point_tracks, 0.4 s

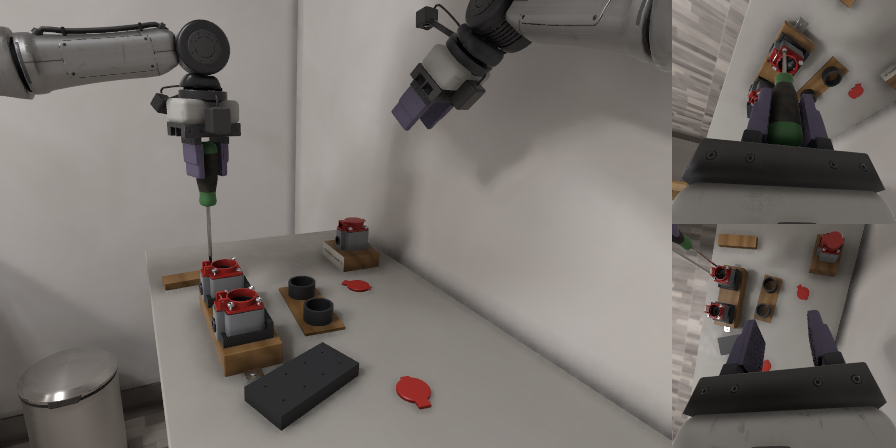R 120 -162 622, -51 55 66, 70 -19 69, 50. L -203 -88 656, -4 96 29, 68 -18 71, 29. Base. Camera 372, 4 -95 -30
0: (474.1, 47.5, 0.543)
1: (401.7, 114.4, 0.598)
2: (428.1, 113.9, 0.646)
10: (202.0, 86.9, 0.622)
11: (219.5, 165.8, 0.673)
12: (191.6, 168.5, 0.639)
base: (0.000, 0.000, 0.000)

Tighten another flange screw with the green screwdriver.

0: (474.2, 47.4, 0.543)
1: (401.8, 114.3, 0.598)
2: (428.2, 113.8, 0.647)
10: (202.0, 89.1, 0.623)
11: (211.4, 169.4, 0.657)
12: (199.5, 168.4, 0.660)
